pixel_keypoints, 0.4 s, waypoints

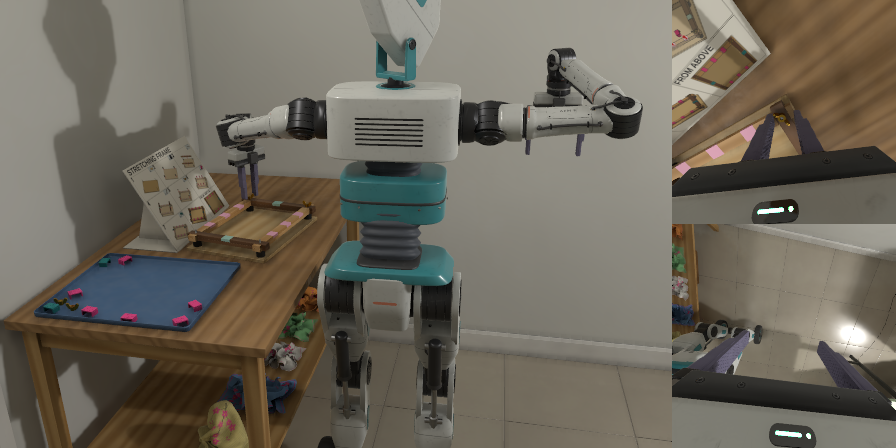R 627 -212 1935, 3 93 38, 98 5 -19, 128. L -307 -108 2383, 3 93 38, 70 -29 65, 37. Base. Camera 1623, -3 -93 -38

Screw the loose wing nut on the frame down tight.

R718328500 L410405499416450502410458496 B500500500
